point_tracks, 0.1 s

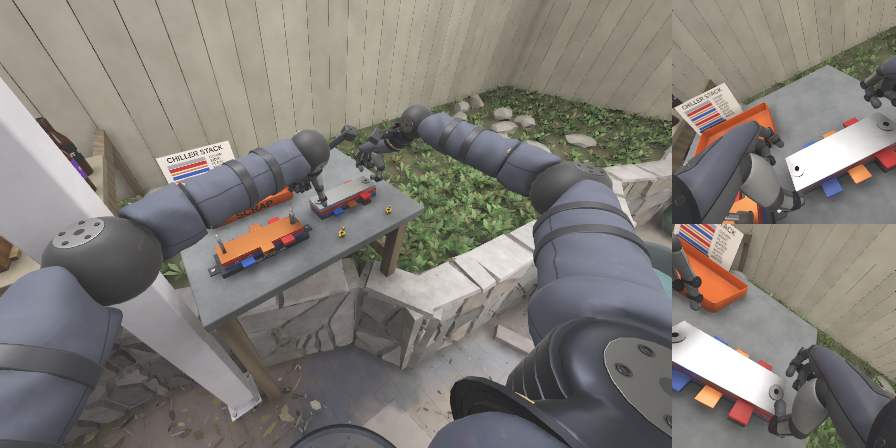R 91 -144 743, -10 74 66, -57 -59 57, 22, tips 16 21 107, 17 72 108, 7 44 74, -10 40 66, -22 39 59. L -57 -81 653, 20 59 78, 59 57 -58, 48, tips 15 -3 125, 15 -90 126, 6 -43 75, -10 -41 66, -22 -39 60. Base. Camera 464, 0 -73 -69
0: (373.4, 136.2, 0.663)
1: (370.0, 178.5, 0.731)
2: (360.9, 171.8, 0.755)
3: (0.016, 0.021, 0.107)
4: (0.017, 0.072, 0.108)
5: (0.007, 0.044, 0.074)
6: (-0.010, 0.040, 0.066)
7: (-0.022, 0.039, 0.059)
10: (299.2, 156.0, 0.559)
11: (320.6, 199.1, 0.633)
12: (306.8, 186.3, 0.673)
13: (0.015, -0.003, 0.125)
14: (0.015, -0.090, 0.126)
15: (0.006, -0.043, 0.075)
16: (-0.010, -0.041, 0.066)
17: (-0.022, -0.039, 0.060)
base: (0.000, 0.000, 0.000)

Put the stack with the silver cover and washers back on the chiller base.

0: (376.9, 132.2, 0.664)
1: (371.4, 175.7, 0.726)
2: (362.1, 169.2, 0.750)
3: (0.017, 0.021, 0.107)
4: (0.017, 0.073, 0.108)
10: (299.6, 158.8, 0.564)
11: (320.9, 201.2, 0.638)
12: (307.1, 188.3, 0.678)
13: (0.015, -0.003, 0.124)
15: (0.006, -0.043, 0.074)
17: (-0.021, -0.039, 0.059)
